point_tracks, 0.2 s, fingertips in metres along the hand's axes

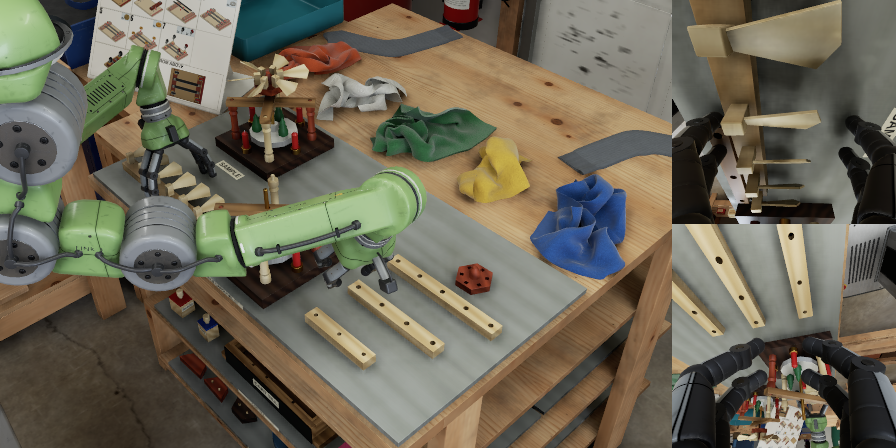R 18 66 1265, -21 38 90, -88 32 -35, 36, tips 19 -26 146, 18 26 147, -18 26 147, -18 -26 147. L -326 -86 1661, 21 87 45, 75 -44 50, 119, tips 18 68 147, 18 -68 147, -18 -69 147, -18 67 147. Base. Camera 1885, -2 -77 -64
0: (364.9, 236.8, 1.157)
1: (361.4, 258.6, 1.274)
2: (330.7, 270.2, 1.255)
3 thumb: (0.019, -0.026, 0.146)
4 index: (0.018, 0.026, 0.147)
5 middle: (-0.018, 0.026, 0.147)
6 ring: (-0.018, -0.026, 0.147)
10: (161.7, 129.3, 1.608)
11: (207.0, 168.5, 1.696)
12: (150.9, 196.1, 1.626)
13 thumb: (0.018, 0.068, 0.147)
14 index: (0.018, -0.068, 0.147)
15 middle: (-0.018, -0.069, 0.147)
16 ring: (-0.018, 0.067, 0.147)
base: (0.000, 0.000, 0.000)

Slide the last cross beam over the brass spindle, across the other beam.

0: (364.9, 236.8, 1.157)
1: (361.4, 258.6, 1.274)
2: (330.9, 270.2, 1.255)
10: (161.6, 128.8, 1.605)
11: (207.1, 168.0, 1.693)
12: (151.0, 195.8, 1.624)
15 middle: (-0.018, -0.068, 0.147)
16 ring: (-0.018, 0.068, 0.147)
